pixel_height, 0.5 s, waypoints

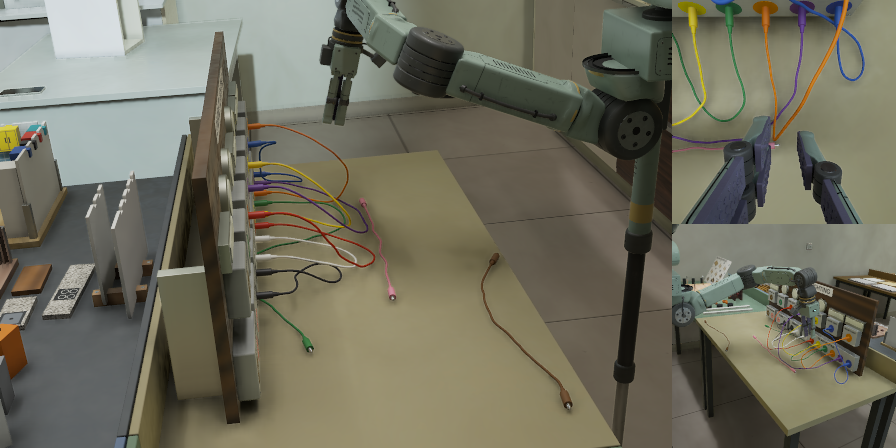R -40 525 1735, -24 97 -2, -9 0 100, 22. Base. Camera 723, -3 41 91, 100 7 0

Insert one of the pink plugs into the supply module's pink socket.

R333113198 B499583497
